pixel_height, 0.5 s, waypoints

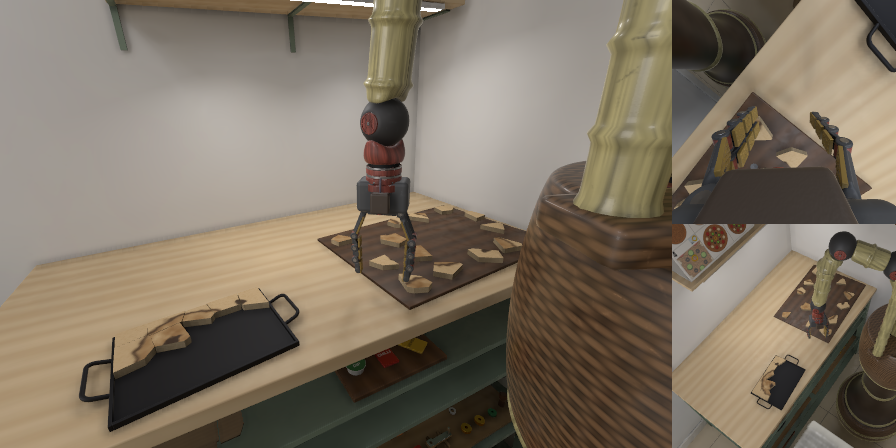R 79 316 565, -1 100 0, -96 -1 29, 83. Base. Camera 385, -2 36 93, 100 5 0

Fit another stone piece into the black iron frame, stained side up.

R413262062500534499500 B500500500
